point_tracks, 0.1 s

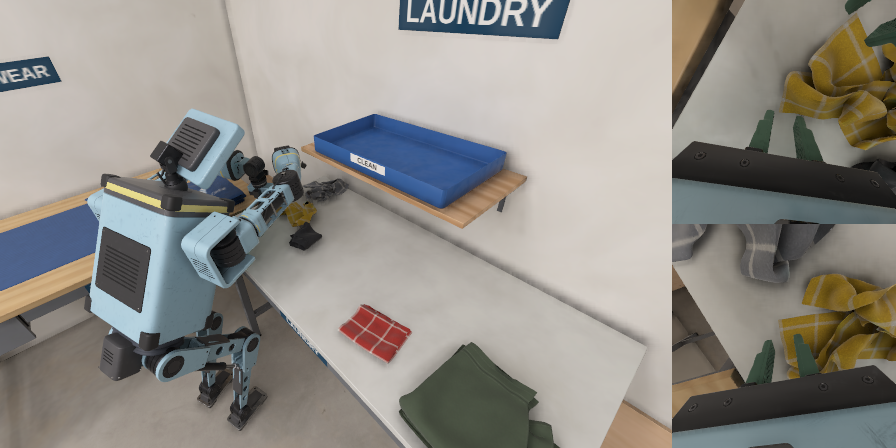R -217 -141 1576, 8 81 58, 59 43 -68, 28. L -315 -78 1505, 14 78 60, 92 13 -38, 29. Base. Camera 860, -6 -80 -59
0: (285.5, 171.1, 1.506)
1: (287.4, 191.8, 1.592)
2: (292.3, 195.5, 1.559)
10: (259.1, 183.7, 1.432)
11: (270.8, 206.7, 1.495)
12: (262.0, 205.5, 1.514)
base: (0.000, 0.000, 0.000)

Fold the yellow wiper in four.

0: (286.4, 172.3, 1.512)
1: (288.2, 192.8, 1.599)
2: (293.2, 196.5, 1.566)
10: (261.2, 184.9, 1.438)
11: (272.9, 207.7, 1.501)
12: (264.0, 206.5, 1.520)
